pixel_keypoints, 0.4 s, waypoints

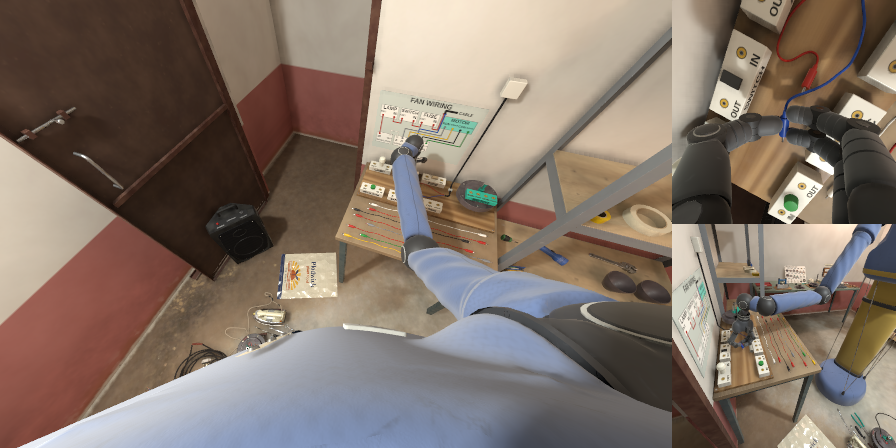R 360 -235 1193, 11 39 91, 6 91 -40, 4, tips 0 -13 158, 15 12 160, -15 14 160. Base. Camera 1735, 0 -53 -85

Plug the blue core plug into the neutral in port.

R571419474569432479570434485t500507496i500496498m500494497 B500500500
